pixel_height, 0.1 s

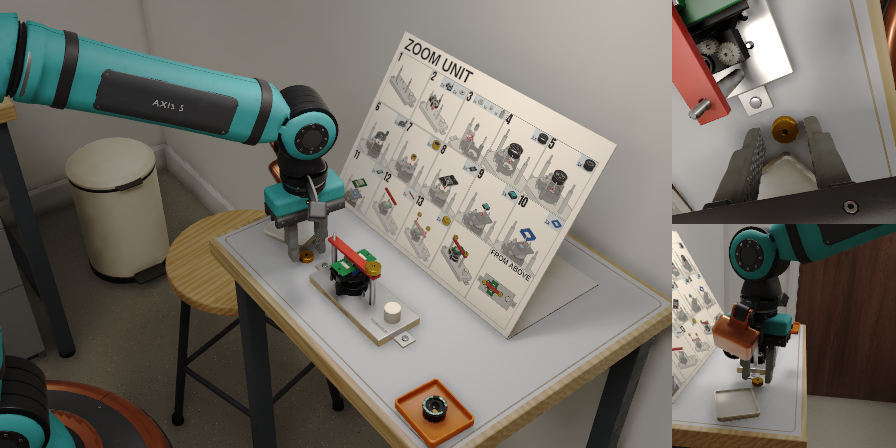R -51 788 940, 0 100 0, -89 0 -46, 34. Camera 814, 0 62 79, 100 1 0

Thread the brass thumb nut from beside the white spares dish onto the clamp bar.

R306253015
